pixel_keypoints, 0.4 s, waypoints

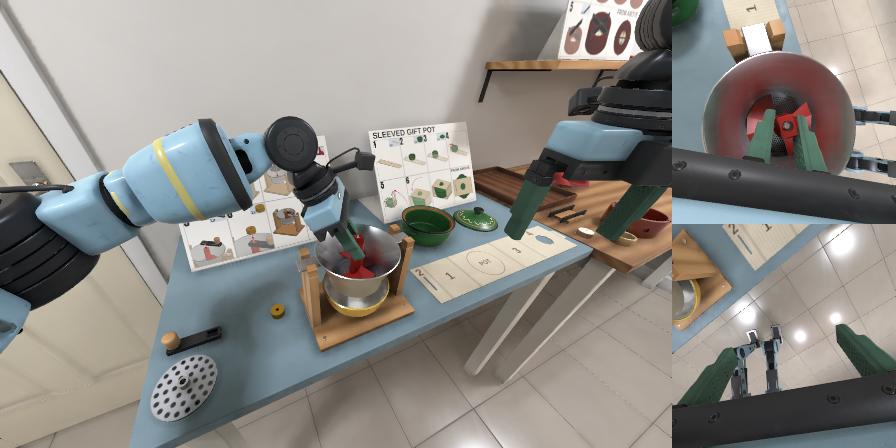R 285 5 286, 0 83 56, 100 0 0, 110. L 38 43 414, 50 74 44, -10 56 -82, 21. Head 0 34. Camera 427, 0 -83 -56

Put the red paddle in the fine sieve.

R795352499 L485463511519544532520533491 E500500
